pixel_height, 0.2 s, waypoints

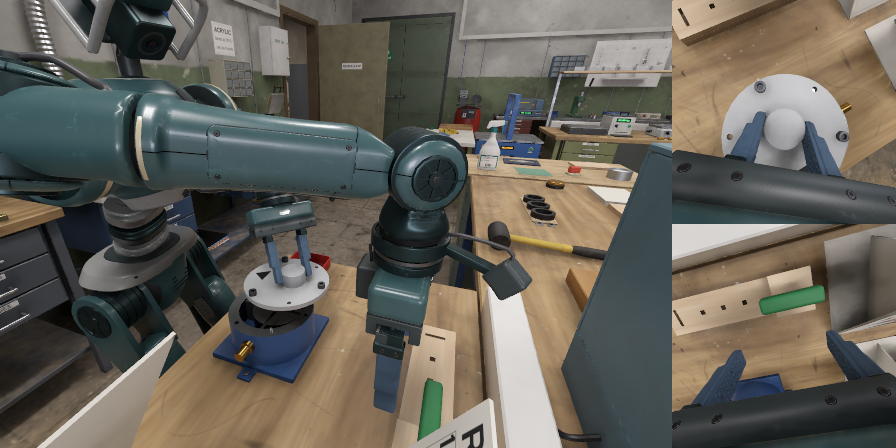R 66 271 256, -1 100 0, -35 -1 -94, 96. L -76 305 476, 21 89 -40, -87 -2 -49, 43. Base. Camera 443, 0 40 91, 100 0 0

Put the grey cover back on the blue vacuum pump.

R422376168499500499500 L277280130499502500490 B500500500
